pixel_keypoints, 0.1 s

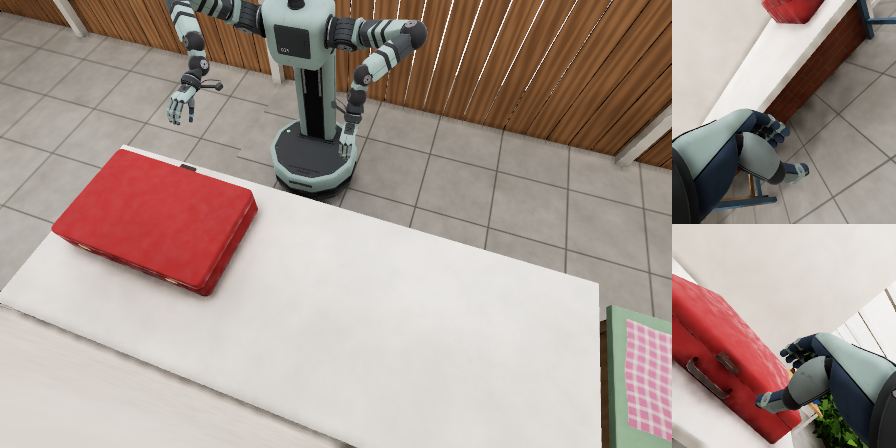R -522 -356 1211, -18 89 42, -26 36 -89, 60, tips 12 3 105, 17 76 106, 3 75 105, -10 76 102. L 34 -282 1344, 0 48 88, 27 -84 47, 44, tips 13 -11 104, 18 -68 105, 3 -68 105, -10 -68 102. Base. Camera 1082, 0 -48 -87

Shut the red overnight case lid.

R346285494356338501339343494t500500500i500500500m500500500r500500500 L509355500510381498506396502t500500500i500499500m500500500 B500500500
